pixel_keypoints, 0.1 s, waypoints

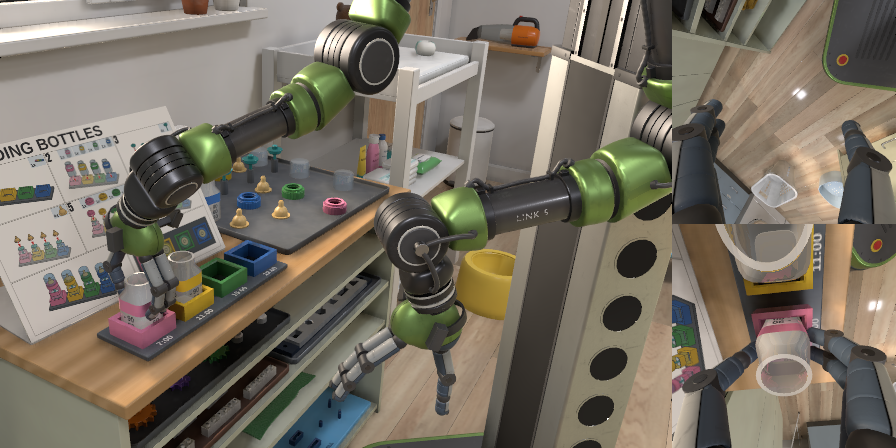R -297 116 985, -5 91 41, 86 25 -45, 47, tips 0 -32 145, 12 32 146, -12 32 146. L 74 222 841, -34 87 34, 92 25 29, 126, tips 0 75 145, 12 -74 147, -12 -74 147. Base. Camera 592, 5 -91 -41

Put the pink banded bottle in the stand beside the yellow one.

R298501497288597500323619495t500496500i500505500m500505500 L592640500604767501504738500 B500500500
